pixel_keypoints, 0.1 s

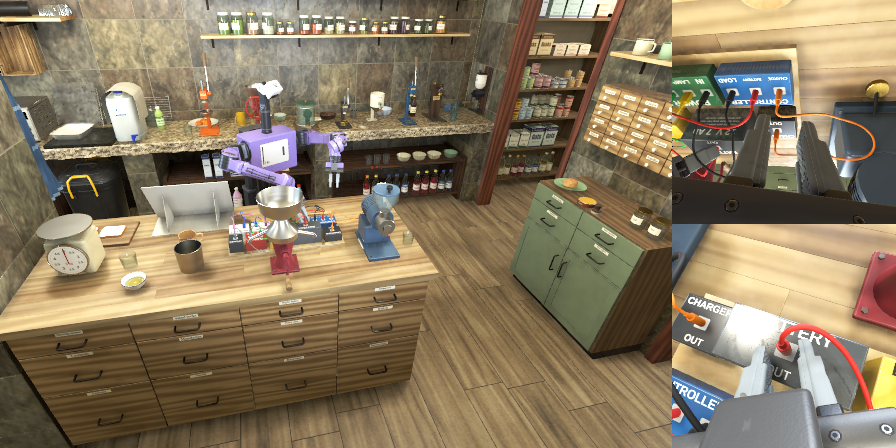R -162 -22 1908, 44 90 -1, -73 35 -58, 27. L -12 -211 2071, -4 100 9, 100 5 -4, 27. Base. Camera 1128, 1 -85 -53

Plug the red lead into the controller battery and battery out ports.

R456456500470486500462491500 L498408500 B500500500
